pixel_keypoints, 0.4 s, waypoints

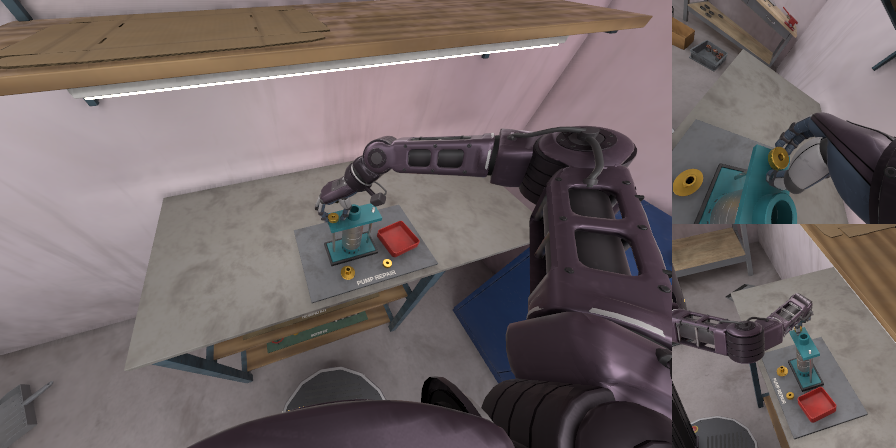R -4 -19 569, 1 62 79, -100 -4 5, 29, tips 13 19 104, 21 60 106, 5 60 105, -8 36 47, -19 35 43. Base. Head -7 52. Camera 1522, 0 -62 -78

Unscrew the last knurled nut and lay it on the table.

R495433501506495482488481515t500500500i500501500m500500500r500499502l500499502 B500500500
